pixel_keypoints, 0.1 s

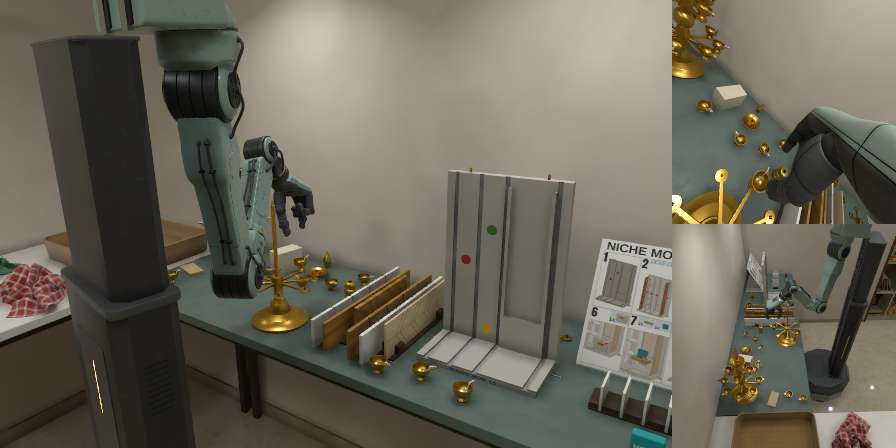R -117 7 1505, 11 96 24, 52 -26 82, 33, tips 20 20 149, 20 92 150, 8 53 89, -14 49 79. Base. Camera 1484, -3 -96 -29

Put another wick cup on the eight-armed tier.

R475445510473510515483503509t500500500i500500500m500500500r500500500
